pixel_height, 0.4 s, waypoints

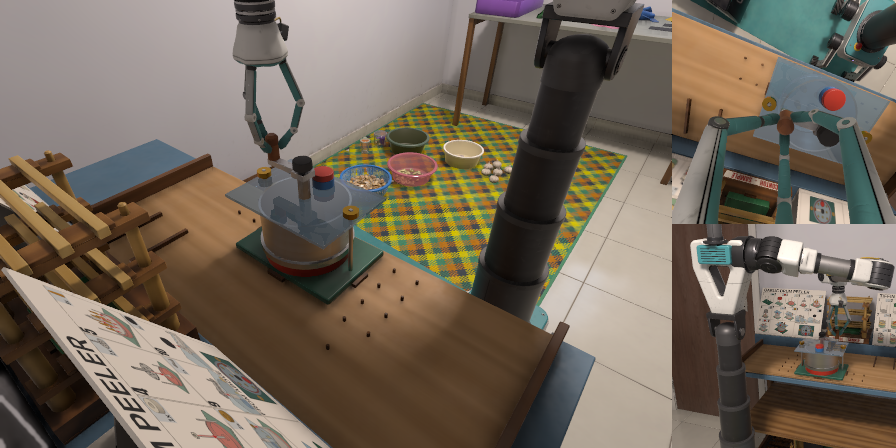R -123 337 689, 0 100 0, 65 0 -76, 16, tips 0 -13 198, 14 8 199, -11 7 199. Base. Camera 567, -1 60 80, 100 2 0

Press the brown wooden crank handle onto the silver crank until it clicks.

R270143228500500500505t500497500i502501501m498501500 B500500500
